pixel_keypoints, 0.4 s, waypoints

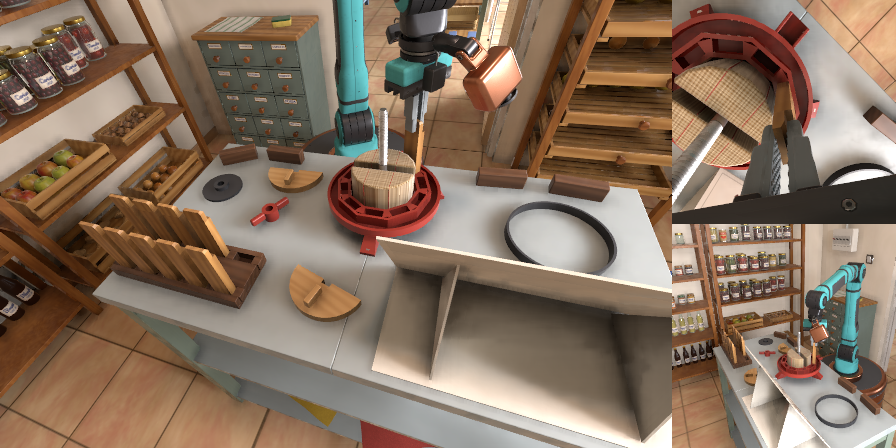R 147 -190 606, 10 67 73, 81 -49 33, 8. Camera 508, -10 -67 -74

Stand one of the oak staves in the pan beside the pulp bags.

R582252506572353507580348503
